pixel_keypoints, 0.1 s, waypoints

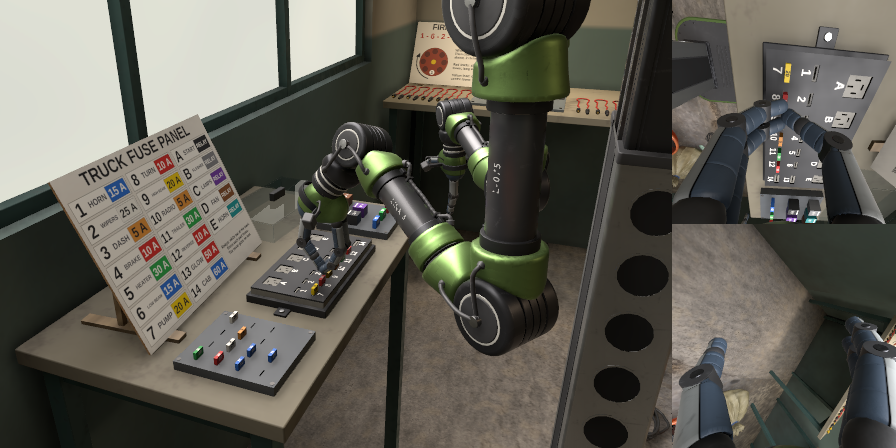R 283 -103 1620, -12 47 88, -31 -86 41, 126, tips 0 -75 146, 12 74 147, -12 74 147. L -22 70 1071, 1 91 41, -93 -15 34, 0, tips 0 6 145, 12 -5 146, -12 -5 146. Base. Camera 572, 0 -91 -41

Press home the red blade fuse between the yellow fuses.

R615404500613476499592410500i500500500m500500500 L484477497480567497490570497t500499500i500501500m500501500
